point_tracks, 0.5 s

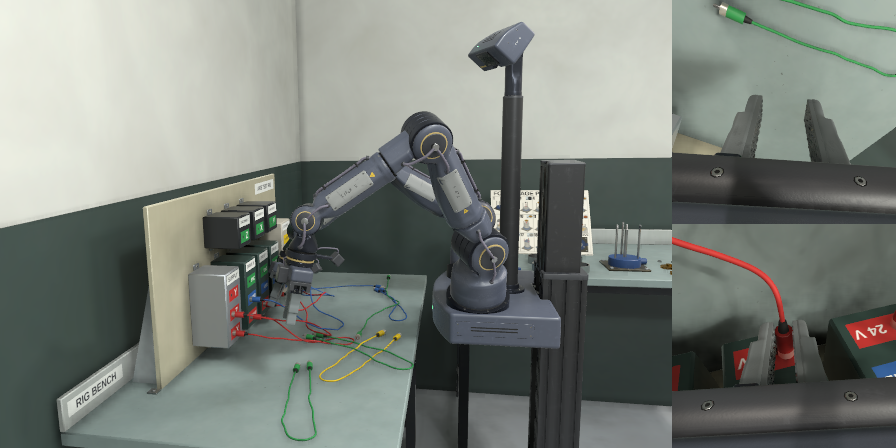R -186 231 1660, -37 93 3, -19 -4 -98, 14. L -105 208 1268, -19 98 12, 23 16 -96, 34. Base. Camera 574, -2 -99 -16
0: (286.9, 263.5, 1.657)
1: (273.7, 300.7, 1.677)
2: (270.3, 301.8, 1.644)
10: (298.2, 263.7, 1.254)
11: (290.4, 319.1, 1.242)
12: (286.7, 311.5, 1.294)
base: (0.000, 0.000, 0.000)

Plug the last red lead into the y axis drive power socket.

0: (287.2, 263.1, 1.657)
1: (273.4, 300.5, 1.671)
2: (271.3, 301.1, 1.651)
10: (298.1, 263.7, 1.254)
11: (290.4, 319.1, 1.242)
12: (286.7, 311.5, 1.294)
